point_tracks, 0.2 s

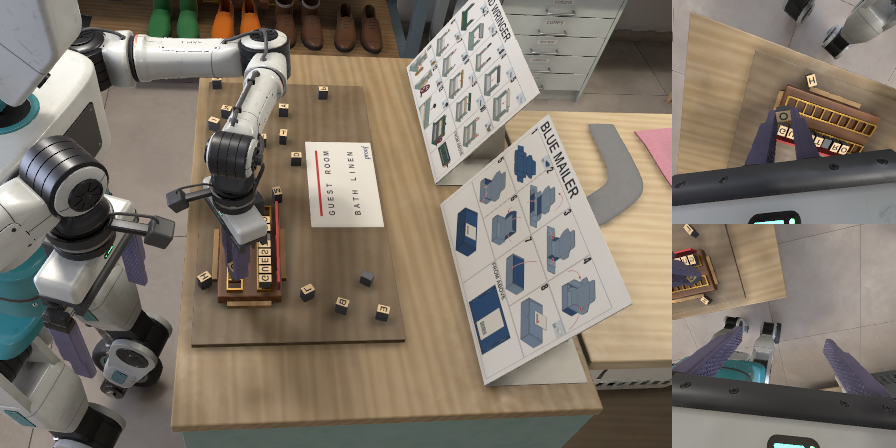R -280 119 800, -10 64 77, -25 73 -64, 128. L -169 71 1087, -9 65 76, -53 -68 51, 21. Base. Camera 1893, 10 -64 -76
0: (92.4, 261.9, 0.708)
1: (137.6, 272.4, 0.847)
2: (81.1, 370.2, 0.753)
10: (233.8, 218.7, 0.996)
11: (230.4, 256.3, 1.097)
12: (241.3, 273.4, 1.076)
base: (0.000, 0.000, 0.000)

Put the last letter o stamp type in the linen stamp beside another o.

10: (242.8, 192.3, 1.027)
11: (237.1, 233.2, 1.125)
12: (252.8, 244.7, 1.112)
